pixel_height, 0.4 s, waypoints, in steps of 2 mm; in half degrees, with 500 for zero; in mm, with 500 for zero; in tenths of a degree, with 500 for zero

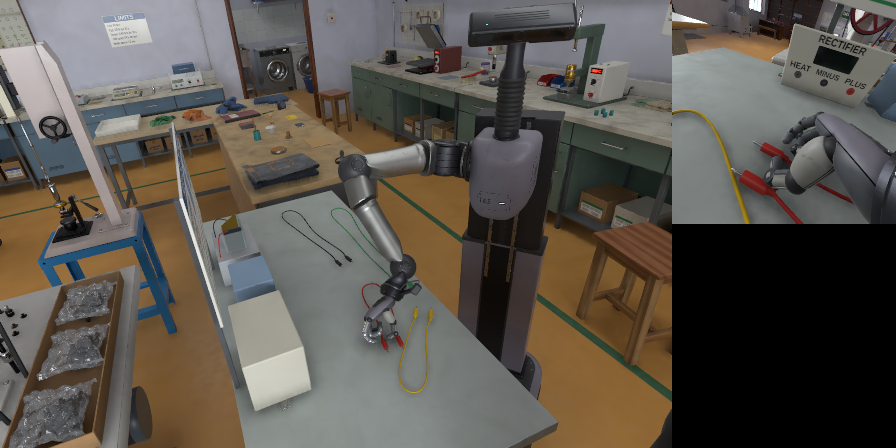R 43 779 747, 12 83 -54, -98 0 -21, 13, tips 14 21 90, 14 58 92, 5 37 63, -8 34 56. Base. Camera 1606, -5 49 87, 100 10 0

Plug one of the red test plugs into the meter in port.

R382343411500501499501t500499500i500500500m500500500r500500499 B500500500
